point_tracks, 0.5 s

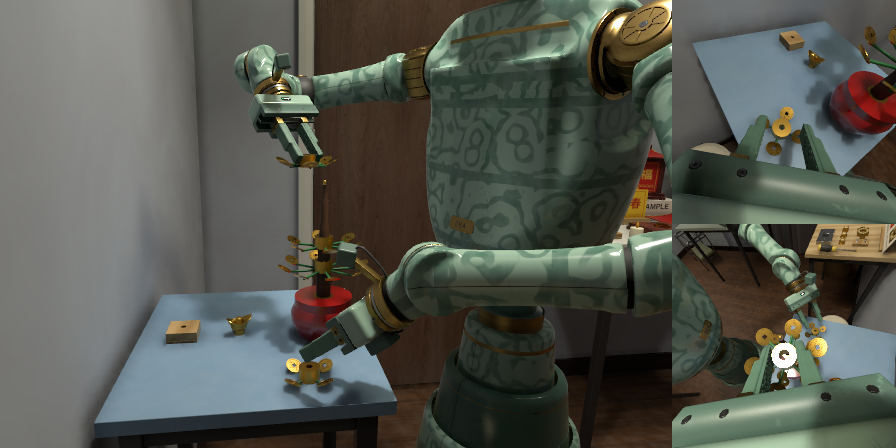R -50 -118 812, 44 81 -39, -79 14 -60, 30. L -22 171 681, -67 52 54, 53 -18 83, 45. Base. Camera 383, 2 -97 -23
0: (277.2, 102.9, 0.859)
1: (317.2, 152.5, 0.827)
2: (292.8, 154.0, 0.796)
10: (380.6, 308.2, 0.616)
11: (332.2, 335.3, 0.708)
12: (306.4, 353.1, 0.654)
base: (0.000, 0.000, 0.000)

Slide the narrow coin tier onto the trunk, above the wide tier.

0: (293.4, 111.4, 0.834)
1: (334.3, 162.9, 0.800)
2: (312.2, 164.7, 0.773)
10: (380.7, 308.2, 0.616)
11: (332.2, 335.3, 0.708)
12: (306.4, 353.1, 0.654)
